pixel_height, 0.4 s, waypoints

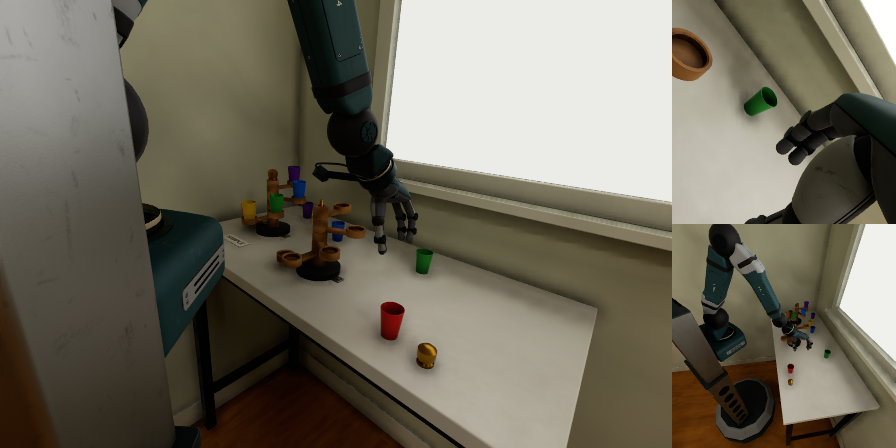R 124 221 564, 17 98 -8, 66 -5 75, 63, tips 15 7 124, 21 85 125, 4 86 126. Base. Camera 367, 2 33 94, 100 -6 0

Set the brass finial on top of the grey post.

R425322064478506485501t500500500i500501500m500501500 B500500500
